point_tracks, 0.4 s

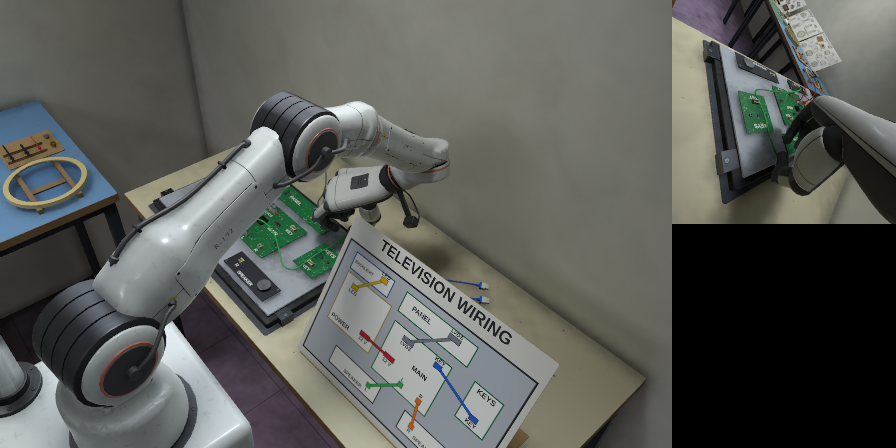R 17 16 1351, -9 55 83, -99 -15 -1, 6, tips 24 47 154, 25 87 156, 9 61 105, -14 57 93, -31 55 84. Base. Camera 967, 0 -74 -67
0: (348.5, 199.1, 1.251)
1: (348.3, 230.8, 1.351)
2: (336.9, 229.1, 1.350)
3: (0.024, 0.047, 0.154)
4: (0.025, 0.087, 0.156)
5: (0.009, 0.061, 0.105)
6: (-0.014, 0.057, 0.093)
7: (-0.031, 0.055, 0.084)
base: (0.000, 0.000, 0.000)

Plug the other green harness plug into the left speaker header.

0: (345.4, 198.5, 1.256)
1: (348.5, 234.7, 1.347)
2: (338.0, 230.1, 1.355)
3: (0.024, 0.046, 0.155)
4: (0.025, 0.087, 0.157)
5: (0.009, 0.062, 0.105)
6: (-0.014, 0.057, 0.094)
7: (-0.030, 0.055, 0.084)
